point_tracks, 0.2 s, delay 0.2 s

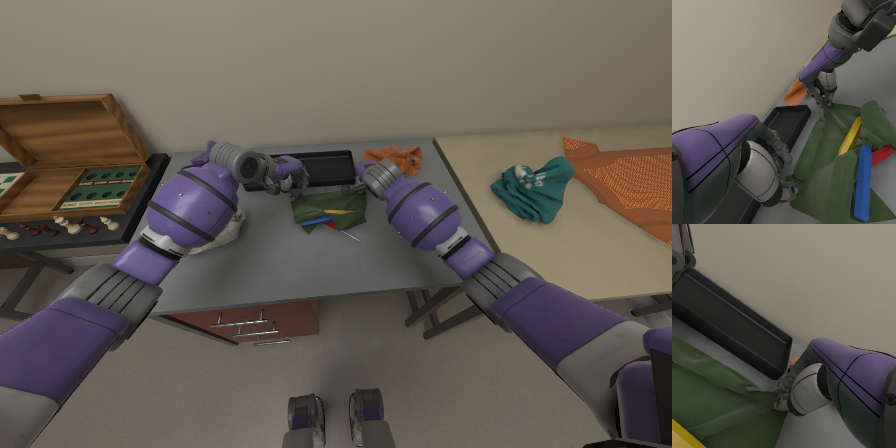R 76 -113 703, -2 39 92, -8 -92 39, 0, tips 14 39 125, 22 49 125, 4 50 125, -13 47 122. L -110 -95 635, 7 49 87, -54 75 -38, 24, tips 15 -27 124, 23 -66 125, 7 -66 125, -10 -40 66. Base. Head -5 55. Camera 1342, 0 -57 -82
0: (364.5, 162.4, 0.593)
1: (359.5, 189.6, 0.699)
2: (358.7, 184.2, 0.707)
3: (0.014, 0.039, 0.125)
4: (0.022, 0.049, 0.125)
5: (0.004, 0.050, 0.125)
6: (-0.013, 0.047, 0.122)
10: (285.0, 158.0, 0.531)
11: (291.6, 194.9, 0.627)
12: (300.8, 184.1, 0.643)
13: (0.015, -0.027, 0.124)
14: (0.023, -0.066, 0.125)
15: (0.007, -0.066, 0.125)
16: (-0.010, -0.040, 0.066)
base: (0.000, 0.000, 0.000)
head: (-0.086, 0.958)

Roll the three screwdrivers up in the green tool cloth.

3: (0.019, 0.071, 0.111)
4: (0.019, 0.032, 0.117)
5: (0.005, 0.042, 0.121)
10: (288.2, 164.4, 0.510)
11: (294.1, 203.1, 0.602)
12: (300.1, 190.9, 0.623)
13: (0.015, -0.027, 0.125)
15: (0.007, -0.067, 0.125)
